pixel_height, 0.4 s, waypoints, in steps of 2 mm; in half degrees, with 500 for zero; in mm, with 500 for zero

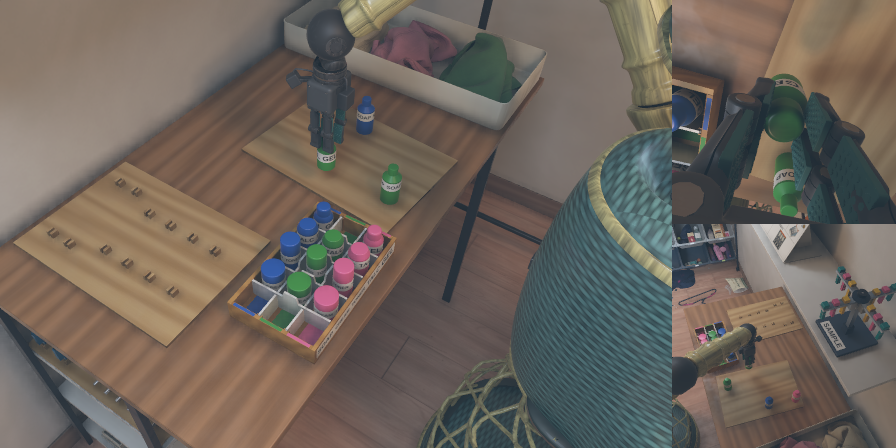R 8 773 947, -1 100 0, 52 0 85, 26. Camera 1726, 2 74 67, 100 -3 0

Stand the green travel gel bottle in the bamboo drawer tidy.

R350179491500500500496
